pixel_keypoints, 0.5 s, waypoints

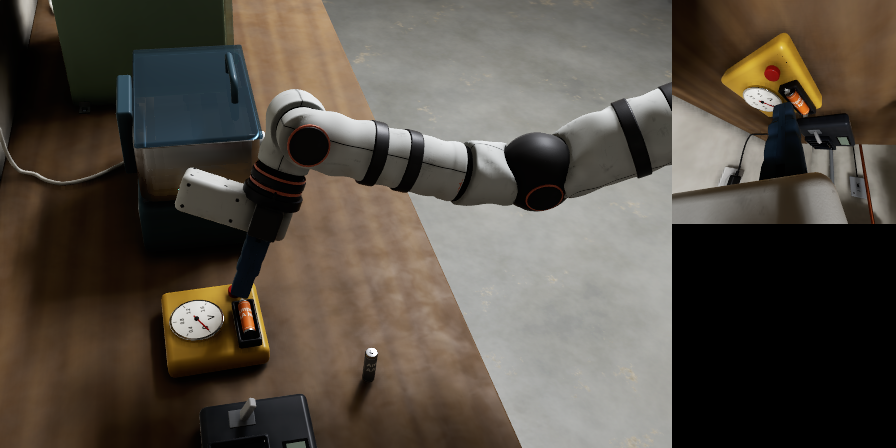R -114 73 887, -34 89 31, 94 30 17, 0. Camera 718, 5 -75 -66

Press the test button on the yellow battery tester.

R426463526384579537402591533
